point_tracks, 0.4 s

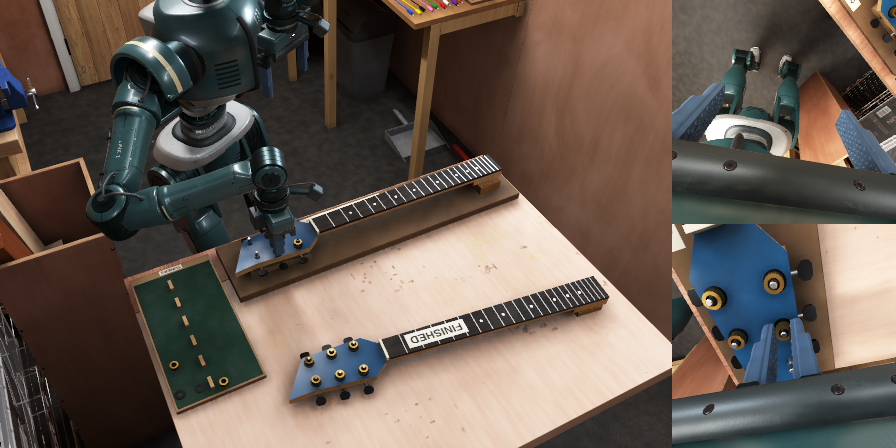R -120 43 1352, 1 69 72, 42 65 -63, 14. L -106 -308 1398, 0 70 72, -55 60 -58, 110. Base. Camera 2036, 0 -70 -72
0: (271.5, 202.1, 1.265)
1: (272.9, 238.8, 1.362)
2: (279.1, 250.0, 1.341)
10: (281.4, 24.9, 1.312)
11: (265.6, 91.7, 1.361)
12: (302.6, 62.7, 1.436)
base: (0.000, 0.000, 0.000)

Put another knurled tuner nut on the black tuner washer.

0: (271.7, 202.3, 1.265)
1: (268.2, 239.2, 1.361)
2: (283.9, 249.6, 1.342)
10: (281.5, 24.9, 1.312)
11: (265.7, 91.7, 1.360)
12: (302.6, 62.7, 1.436)
